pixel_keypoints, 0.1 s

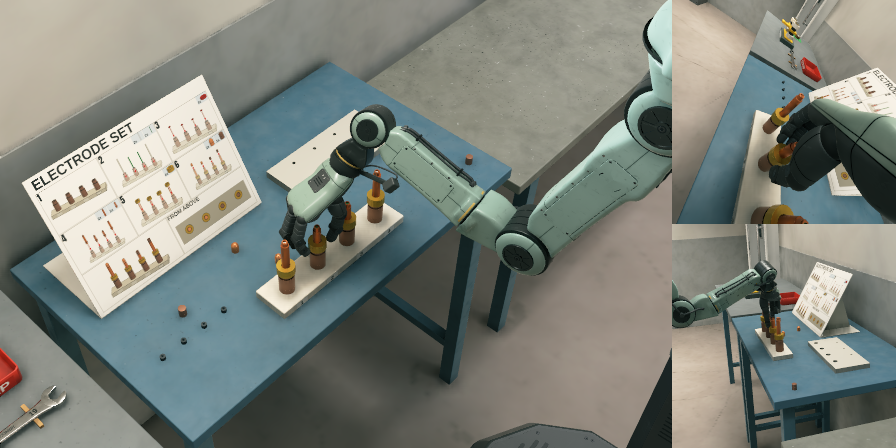R -37 31 1752, 0 67 74, -90 32 -29, 40, tips 19 27 149, 31 85 150, 8 85 150, -13 48 80. Base. Camera 1402, 0 -68 -74

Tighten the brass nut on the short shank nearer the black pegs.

R479457500489512502471533498t500505500i500495500m500496500r500500500 B500500500
